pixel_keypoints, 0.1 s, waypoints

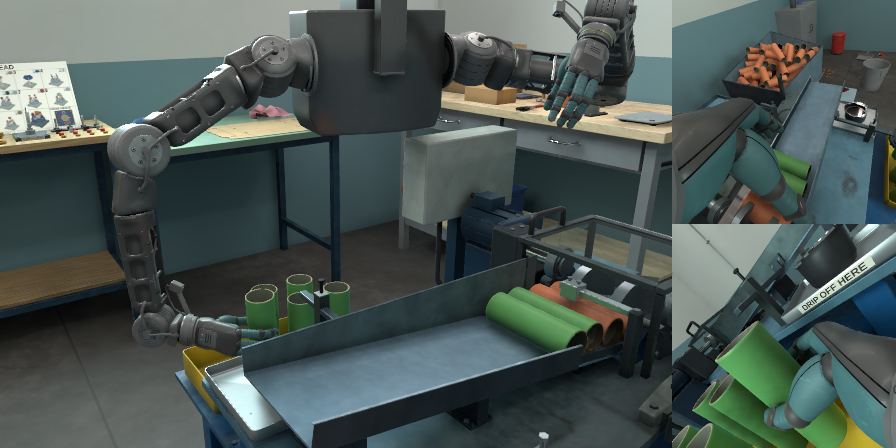R -150 217 1212, 79 -1 61, 59 27 -76, 52, tips 15 13 124, 21 79 125, 4 81 125, -13 81 122. L 396 -208 1061, -38 83 42, 21 -36 91, 96, tips 15 12 123, 21 -106 124, 4 -106 125, -13 -107 122. Base. Camera 739, -1 -94 -33

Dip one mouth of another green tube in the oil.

R373629470421612469435627477t500514498i500491499m500494499r500497500 L750236500710321500718338500 B500500500
